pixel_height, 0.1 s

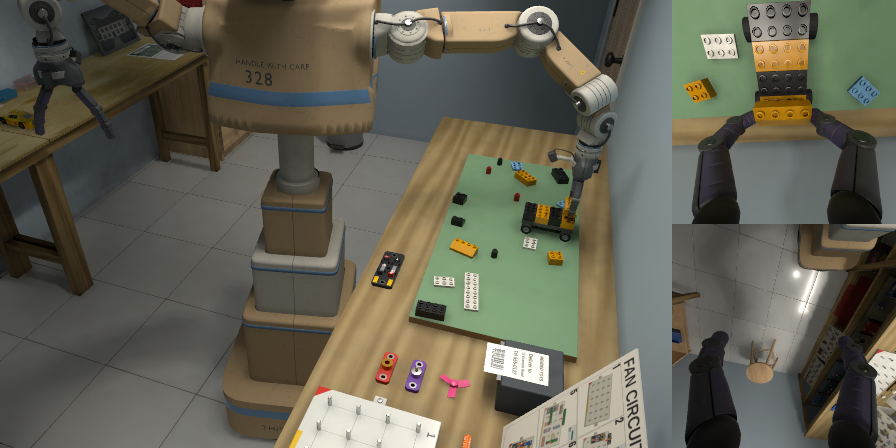R -524 488 1038, 0 100 0, 99 0 -12, 126, tips 0 -74 146, 0 74 147. L 609 785 1229, -1 100 0, 36 1 93, 56, tips 0 36 145, 0 -37 146. Base. Camera 892, 0 57 82, 100 0 0

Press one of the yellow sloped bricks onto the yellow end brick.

R074130404500500500500 L571204106500500500486t500468489i500547481 B500500500
